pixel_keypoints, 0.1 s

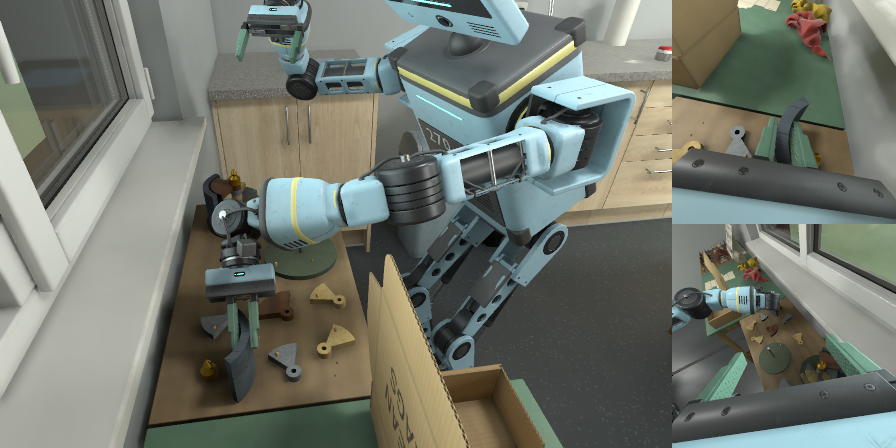R -153 -368 954, -15 93 -34, -98 -10 16, 110. L -147 190 703, 12 93 -34, -99 9 -12, 19. Base. Camera 639, 0 -83 -56

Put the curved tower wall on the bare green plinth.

L405561494401669495414667492
